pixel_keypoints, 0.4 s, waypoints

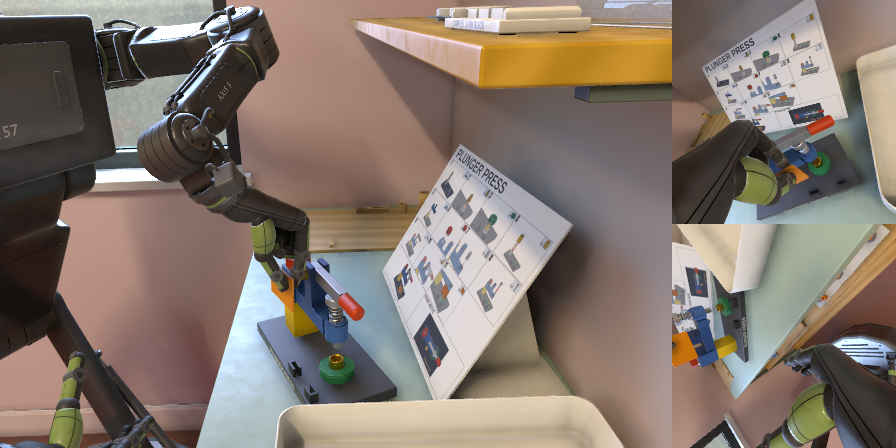R -259 198 612, 6 -52 85, 46 77 44, 96, tips 15 -12 123, 21 106 124, 4 106 125, -13 107 122, -28 104 102. L -64 74 696, 10 94 32, -84 25 -48, 0, tips 16 -41 124, 17 -54 125, 7 -45 63, -10 -42 56, -22 -42 51. Base. Camera 504, -3 -93 -37

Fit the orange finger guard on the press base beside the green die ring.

R224883500 L455552503458682501474673500t502490496i501509497m500500500r500500500l501500500
